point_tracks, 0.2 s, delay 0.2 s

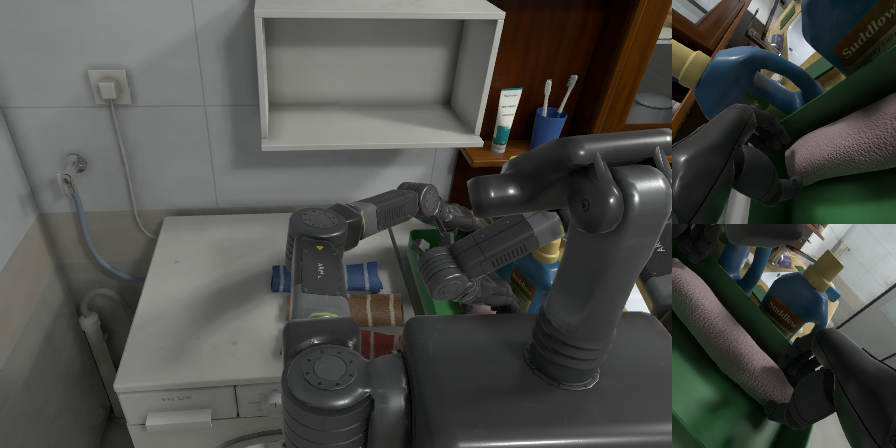R 298 181 1014, 17 75 64, 89 -39 22, 43, tips 15 18 125, 21 76 125, 4 76 125, -12 76 122, -27 79 109. L 286 53 1189, 9 65 76, -94 31 -16, 43, tips 15 -18 124, 21 -76 126, 4 -76 125, -13 -76 121, -27 -79 110. Base. Camera 786, 3 -82 -58
0: (484.8, 272.1, 0.937)
1: (470.2, 319.7, 1.007)
2: (496.2, 306.2, 1.021)
3: (0.015, 0.018, 0.125)
4: (0.021, 0.076, 0.125)
5: (0.004, 0.076, 0.125)
6: (-0.012, 0.076, 0.122)
7: (-0.027, 0.079, 0.109)
10: (461.3, 211.6, 1.098)
11: (444.1, 249.7, 1.184)
12: (468.2, 241.1, 1.194)
13: (0.015, -0.018, 0.124)
14: (0.021, -0.076, 0.126)
15: (0.004, -0.076, 0.125)
16: (-0.013, -0.076, 0.121)
17: (-0.027, -0.079, 0.110)
base: (0.000, 0.000, 0.000)

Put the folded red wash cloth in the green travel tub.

0: (483.8, 257.9, 0.919)
1: (469.1, 307.4, 0.989)
2: (495.5, 293.9, 1.003)
5: (0.004, 0.076, 0.126)
6: (-0.012, 0.077, 0.122)
10: (460.3, 199.2, 1.076)
11: (442.8, 238.9, 1.162)
12: (467.3, 230.2, 1.172)
13: (0.015, -0.017, 0.124)
14: (0.021, -0.076, 0.125)
15: (0.004, -0.077, 0.125)
16: (-0.013, -0.077, 0.121)
